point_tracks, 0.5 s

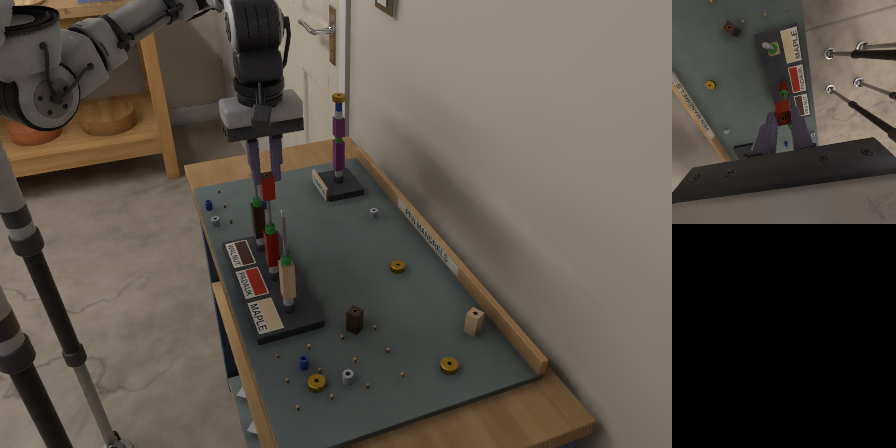R -106 -77 877, 0 81 58, -93 21 -29, 19. Base. Camera 685, 0 -81 -58
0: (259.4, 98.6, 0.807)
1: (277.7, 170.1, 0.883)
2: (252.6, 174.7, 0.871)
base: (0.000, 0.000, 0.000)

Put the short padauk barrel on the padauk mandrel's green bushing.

0: (262.1, 133.3, 0.839)
1: (273.8, 200.6, 0.912)
2: (261.4, 203.1, 0.906)
